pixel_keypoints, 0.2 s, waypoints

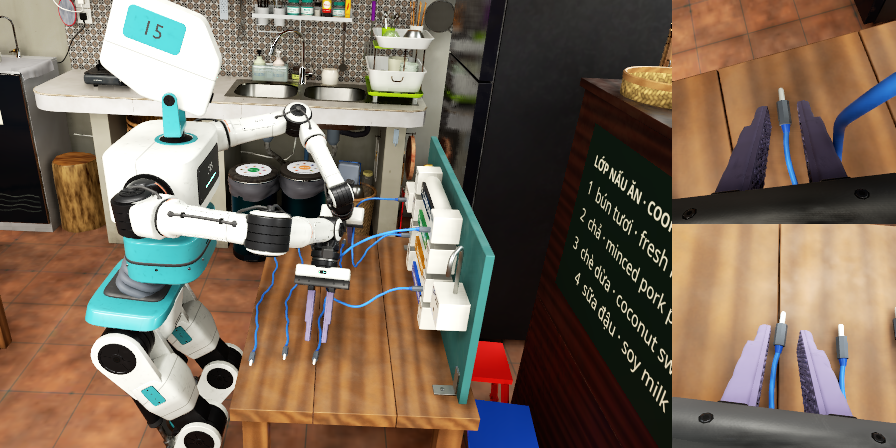R -47 266 1346, -11 98 -15, -99 -10 9, 28. L 25 45 1837, 4 49 87, 99 10 -10, 28. Base. Camera 885, 4 -90 -44

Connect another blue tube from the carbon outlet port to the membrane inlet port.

R483603502489681501467677502 L506495504514523504499521503 B500500500
